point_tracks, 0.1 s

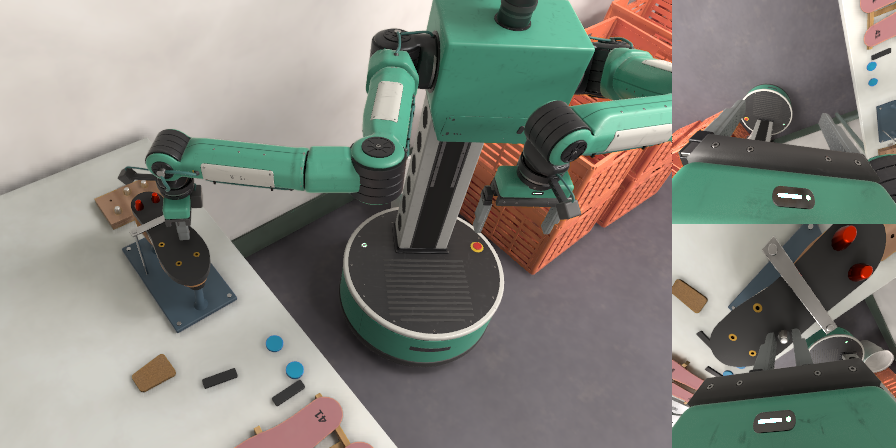R -314 9 1201, -8 64 77, -12 -77 63, 24. L 302 2 990, -7 64 77, -100 -2 -8, 110. Base. Camera 1125, 7 -64 -77
0: (175.7, 187.5, 1.109)
1: (182.9, 235.5, 1.187)
2: (183.8, 218.9, 1.215)
10: (535.6, 175.0, 0.898)
11: (474.8, 223.4, 0.985)
12: (548.9, 224.7, 0.995)
base: (0.000, 0.000, 0.000)

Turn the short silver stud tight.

0: (175.8, 187.5, 1.110)
1: (186.9, 236.2, 1.188)
2: (180.2, 218.3, 1.216)
10: (535.6, 174.9, 0.898)
11: (474.8, 223.3, 0.985)
12: (548.9, 224.6, 0.995)
